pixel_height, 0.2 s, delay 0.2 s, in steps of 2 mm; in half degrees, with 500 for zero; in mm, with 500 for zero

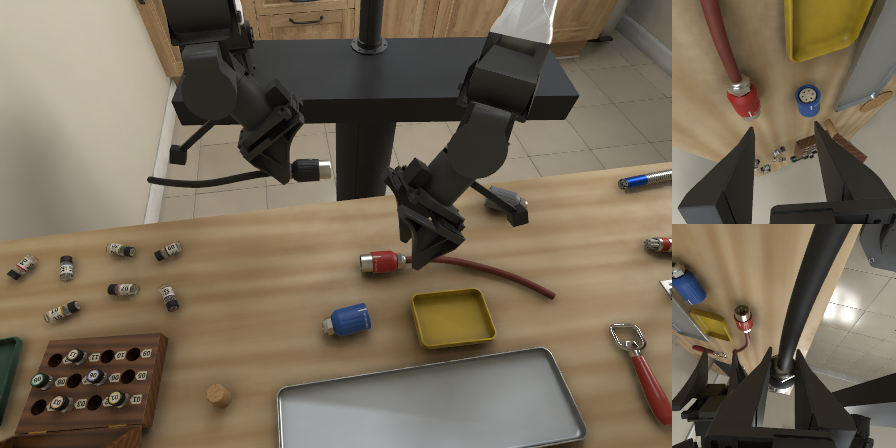R -89 429 403, 60 79 -11, -10 21 97, 23. L 111 470 286, -57 76 -32, 14 -30 -95, 58. Camera 1344, -1 82 58, 100 1 0

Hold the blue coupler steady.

R281172457500500500490 L375277429489486507500
